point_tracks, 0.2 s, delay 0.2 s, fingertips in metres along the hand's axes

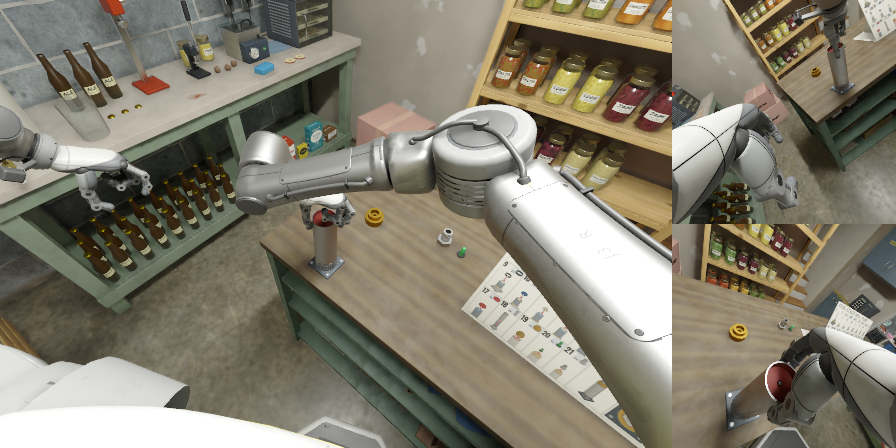R -22 -7 685, -1 65 76, 99 -11 10, 58, tips 12 9 134, 26 83 135, 7 83 135, -11 45 63. L -463 -54 640, 5 69 73, -73 52 -45, 37, tips 13 -14 128, 16 -88 129, 7 -47 80, -11 -43 71. Base. Camera 707, 0 -65 -76
0: (324.7, 182.2, 0.594)
1: (309.6, 222.0, 0.681)
2: (341.9, 218.5, 0.689)
3 thumb: (0.012, 0.009, 0.134)
4 index: (0.026, 0.083, 0.135)
5 middle: (0.007, 0.083, 0.135)
6 ring: (-0.011, 0.045, 0.063)
10: (91.7, 152.3, 0.553)
11: (113.5, 205.2, 0.627)
12: (140.5, 192.8, 0.653)
13 thumb: (0.013, -0.014, 0.128)
14 index: (0.016, -0.088, 0.129)
15 middle: (0.007, -0.047, 0.080)
16 ring: (-0.011, -0.043, 0.071)
base: (0.000, 0.000, 0.000)

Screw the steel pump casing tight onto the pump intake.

0: (324.5, 181.1, 0.597)
1: (311.9, 229.4, 0.667)
2: (338.1, 209.3, 0.709)
3 thumb: (0.011, 0.006, 0.134)
4 index: (0.026, 0.090, 0.135)
5 middle: (0.007, 0.091, 0.135)
6 ring: (-0.011, 0.044, 0.068)
10: (91.8, 152.2, 0.553)
11: (113.6, 205.1, 0.627)
12: (140.6, 192.8, 0.653)
16 ring: (-0.011, -0.044, 0.070)
